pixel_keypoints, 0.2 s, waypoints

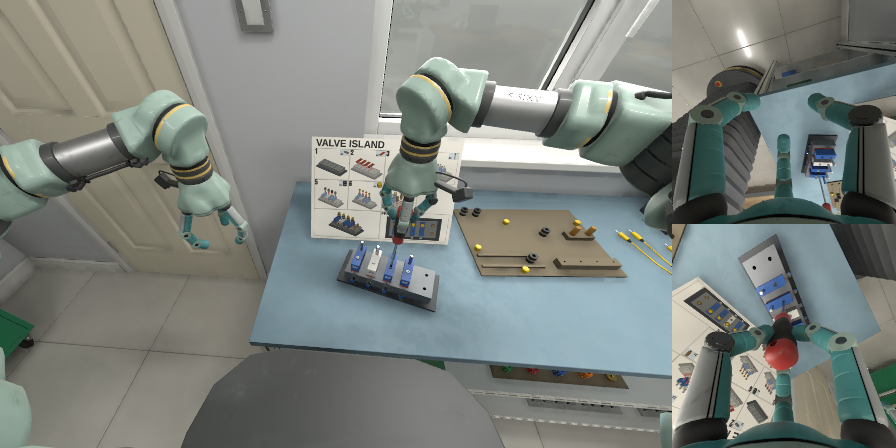R 135 -9 531, 2 70 72, -97 19 -16, 25, tips 0 -22 145, 17 9 145, -19 9 146. L -241 20 555, -1 70 72, -19 -71 68, 62, tips 0 39 147, 34 -19 146, -34 -20 146. Base. Head 5 46. Camera 1393, 0 -69 -72

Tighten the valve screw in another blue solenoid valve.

R576415506572494489557488517t498521490i488491493m521480484 L366446500388492504384537496t500500500i500500500m499500500 B500500500
